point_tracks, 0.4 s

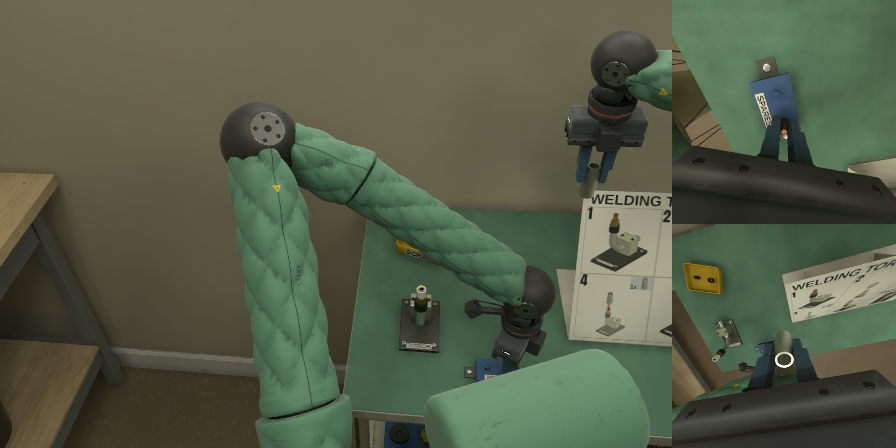R 431 -84 1044, 6 73 68, 99 5 -14, 24. L 328 265 1165, 5 73 68, 56 -58 58, 11. Camera 1038, -6 -73 -68
0: (607.7, 112.2, 0.963)
1: (576.9, 172.5, 1.047)
2: (604.4, 173.5, 1.041)
10: (518.8, 324.2, 1.083)
11: (512.7, 357.9, 1.174)
12: (506.0, 369.8, 1.156)

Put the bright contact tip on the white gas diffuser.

0: (607.6, 112.1, 0.963)
1: (584.4, 172.6, 1.046)
2: (596.8, 173.0, 1.043)
10: (519.1, 318.2, 1.073)
11: (511.7, 354.4, 1.161)
12: (507.7, 362.4, 1.149)
